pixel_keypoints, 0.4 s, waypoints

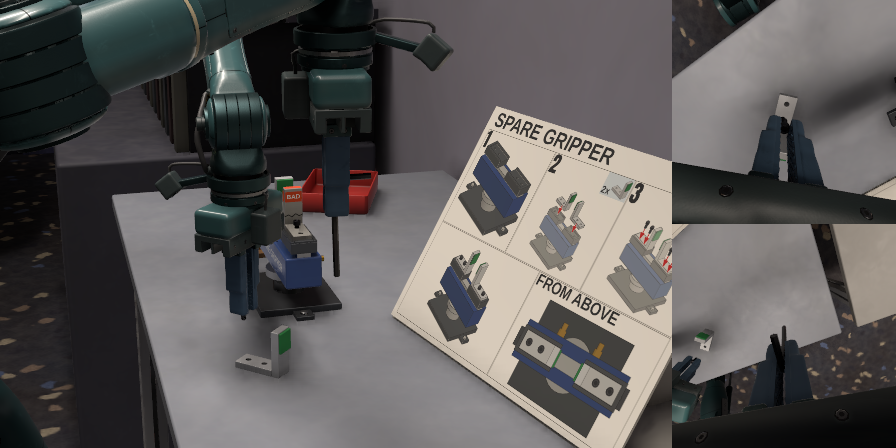R 0 -21 919, 0 95 32, 12 31 -94, 5. L -106 88 1189, 1 95 31, 49 -27 83, 9. Base. Camera 541, 0 -95 -31

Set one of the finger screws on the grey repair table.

R498262500497458498500468502 L406477504414622501405630507 B500500500
